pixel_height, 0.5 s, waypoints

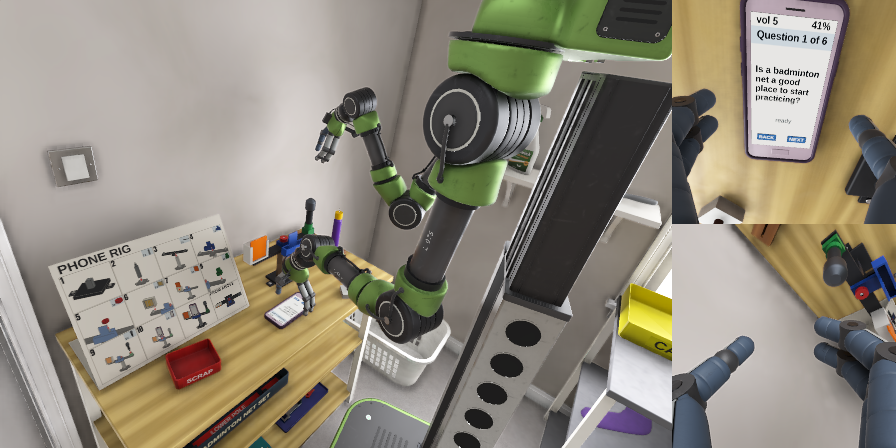R -9 345 1144, -37 92 14, 20 23 -95, 49, tips 0 -33 146, 12 32 147, -12 32 146. L -38 734 850, 1 100 -1, -80 1 61, 109, tips 0 64 146, 12 -62 147, -12 -63 147. Base. Camera 776, 6 47 88, 99 -13 0

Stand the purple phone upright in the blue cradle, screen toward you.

R320148441502501504501t500500499i500499500m500500500 L292300039500500500498t500498500i500501500m500502500 B500500500
